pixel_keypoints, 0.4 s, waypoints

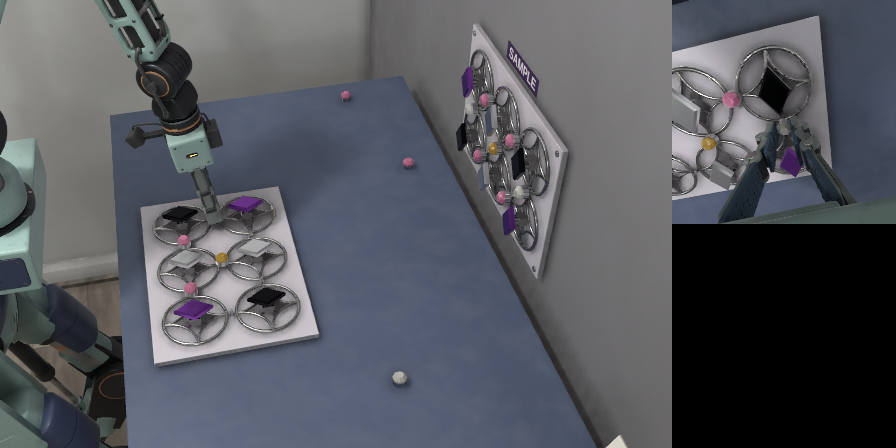R -213 -29 1474, 15 71 69, -27 -64 72, 20. Base. Camera 1010, -1 -74 -67

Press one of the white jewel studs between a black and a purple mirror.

R357393500377481502373464498 B500500500
